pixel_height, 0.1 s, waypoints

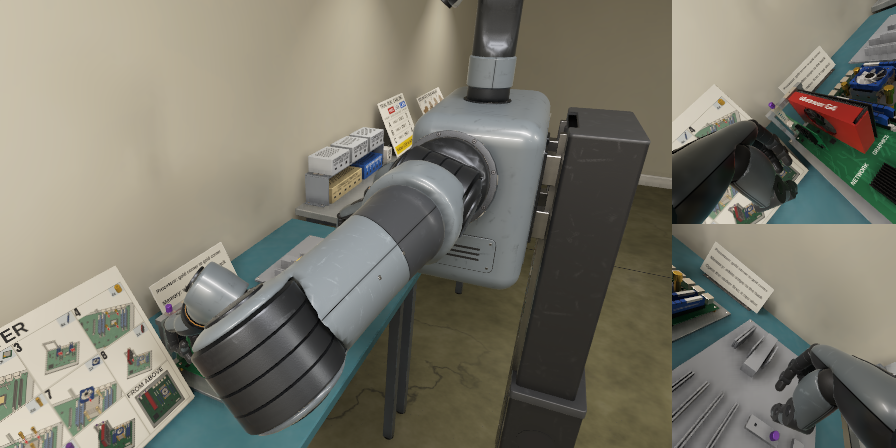R 42 603 1164, 0 100 -1, -89 0 46, 7, tips 16 30 124, 25 63 125, 6 44 74, -13 40 67. L -243 573 656, 0 100 0, 74 0 -67, 20, tips 16 -29 123, 25 -65 125, 6 -65 125, -13 -41 67. Base. Camera 702, 0 43 90, 100 0 0

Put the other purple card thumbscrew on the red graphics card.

R362241077500500500499t499499500i500500500m500500500r500500499 L200356129500499500499t500500500i500500500m500501500r500500500 B500500500
